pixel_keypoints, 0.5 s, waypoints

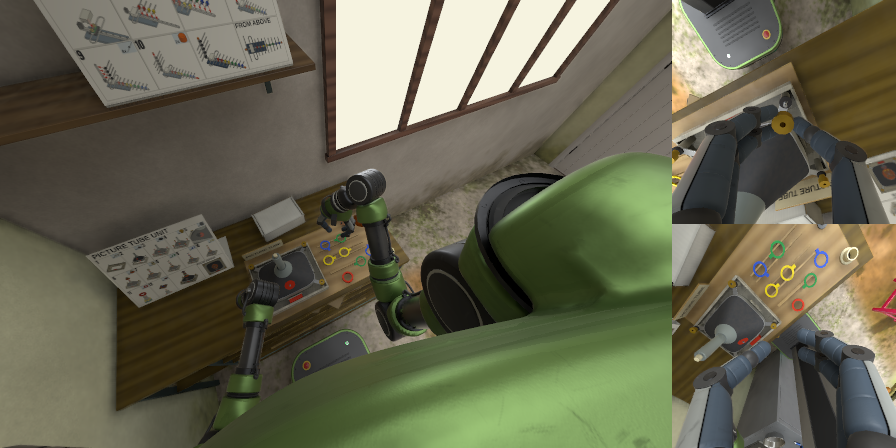R 1 20 723, 0 52 85, 99 15 -9, 29, tips 0 -24 145, 12 22 146, -12 23 146. L -281 313 842, 0 52 85, -100 -6 4, 13, tips 0 16 145, 12 -15 147, -12 -13 146. Base. Camera 1820, 0 -52 -85

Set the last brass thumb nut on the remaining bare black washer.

R499475500491506500509509499t500500500i500500500m500500500 L414612515423622513427622514t500493498i500509497m500506498 B500500500
